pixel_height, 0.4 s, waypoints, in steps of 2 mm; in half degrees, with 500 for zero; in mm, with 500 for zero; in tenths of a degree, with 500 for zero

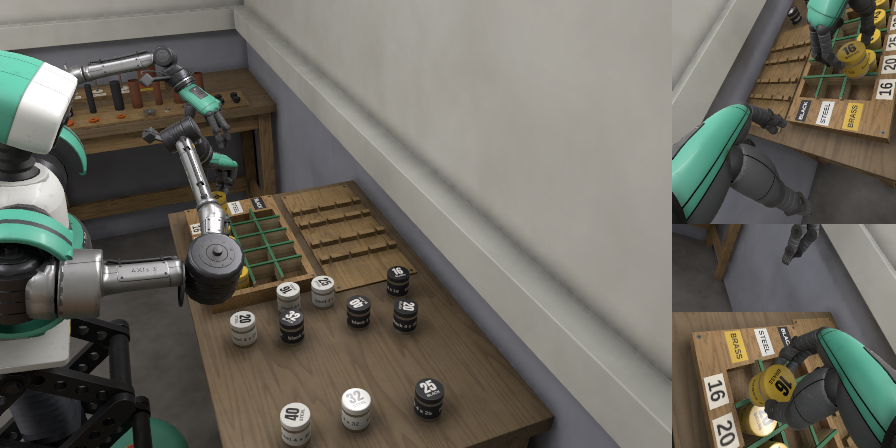R -285 653 1158, -1 100 -1, 42 1 91, 39, tips 15 19 124, 25 73 126, 6 73 125, -10 43 56, -22 42 51. L -342 601 1361, -1 100 -1, -91 -1 41, 93, tips 15 7 124, 24 -101 126, 7 -101 125, -10 -40 66, -21 -39 60. Base. Camera 1642, 0 54 84, 100 1 0

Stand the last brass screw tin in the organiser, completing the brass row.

R212192493501500500485t502521496i498489498m500489497r500499500l500500500 L205138520t500500500i500500500m500499499r500500500l500500500 B500500500
